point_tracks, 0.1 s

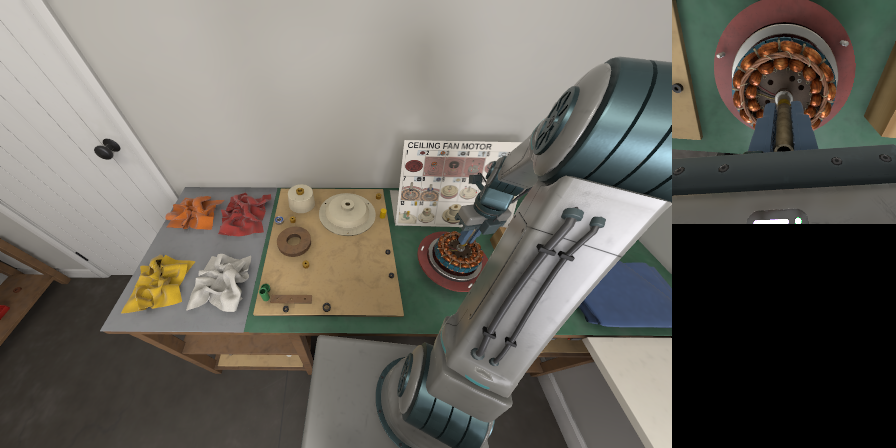R 367 42 693, 0 64 77, 99 -13 11, 14. Base. Camera 717, 0 -64 -77
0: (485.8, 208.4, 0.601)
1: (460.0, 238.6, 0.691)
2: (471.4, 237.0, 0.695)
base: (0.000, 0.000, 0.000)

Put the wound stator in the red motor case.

0: (486.7, 207.6, 0.599)
1: (463.2, 237.7, 0.690)
2: (469.8, 236.7, 0.692)
